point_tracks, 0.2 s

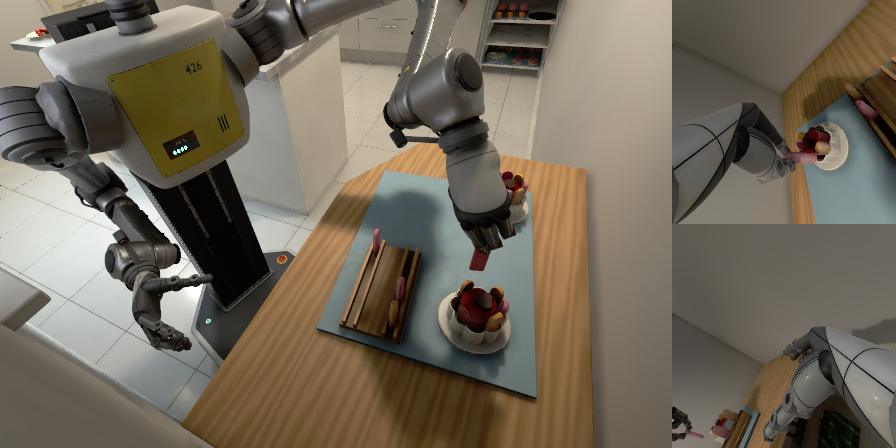R -261 148 606, 99 0 -17, -11 76 -64, 104, tips 9 -10 133, 25 112 135, 7 113 135, -11 113 131. L 225 26 506, 48 62 62, 7 -73 68, 0, tips 17 -38 134, 17 -61 136, 7 -47 75, -11 -45 66. Base. Camera 1420, -9 -69 -72
0: (133.1, 302.1, 0.626)
1: (203.5, 275.2, 0.645)
2: (177.4, 338.1, 0.566)
3: (0.009, -0.010, 0.133)
4: (0.025, 0.112, 0.135)
5: (0.007, 0.113, 0.135)
6: (-0.011, 0.113, 0.131)
10: (464.0, 185.2, 0.432)
11: (481.5, 234.9, 0.513)
12: (484.6, 245.0, 0.499)
13: (0.017, -0.038, 0.134)
14: (0.017, -0.061, 0.136)
15: (0.007, -0.047, 0.075)
16: (-0.011, -0.045, 0.066)
base: (0.000, 0.000, 0.000)

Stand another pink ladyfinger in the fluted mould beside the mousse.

0: (133.1, 302.2, 0.626)
1: (203.5, 275.3, 0.645)
2: (177.3, 338.1, 0.566)
10: (471.5, 191.1, 0.447)
11: (489.2, 243.6, 0.521)
12: (489.8, 253.5, 0.508)
13: (0.017, -0.043, 0.133)
14: (0.018, -0.057, 0.134)
15: (0.007, -0.047, 0.074)
